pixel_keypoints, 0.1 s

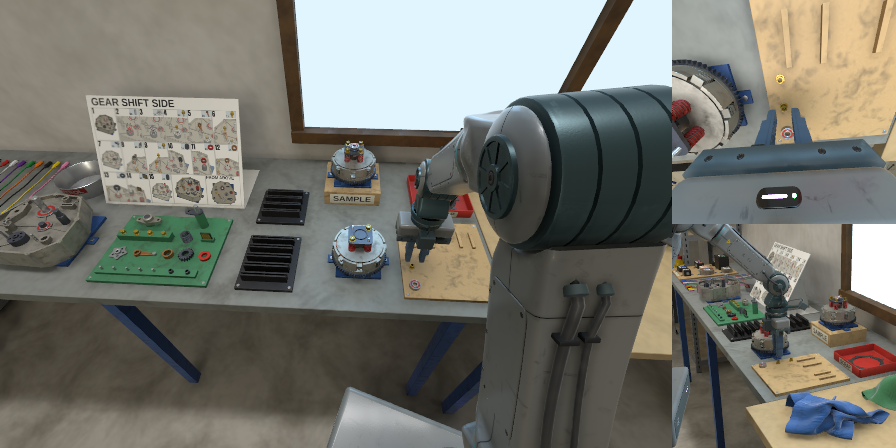R 185 75 706, 0 69 72, 100 6 -6, 21. Base. Head 21 46. Camera 617, 0 -69 -72

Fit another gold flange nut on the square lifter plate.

R588496510568549509585550509 E499500
